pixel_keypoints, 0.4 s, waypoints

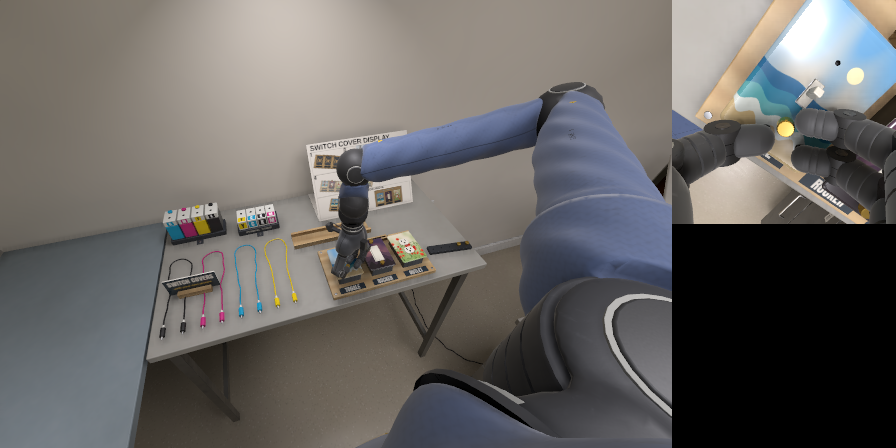R 43 140 896, -1 73 69, 61 -54 58, 13, tips 0 -19 159, 15 17 161, -15 17 160. Base. Head -32 43. Camera 1638, 0 -73 -69

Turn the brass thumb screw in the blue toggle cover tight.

R514526502511568504514560500t500503500i500497500m500491501 B500500501
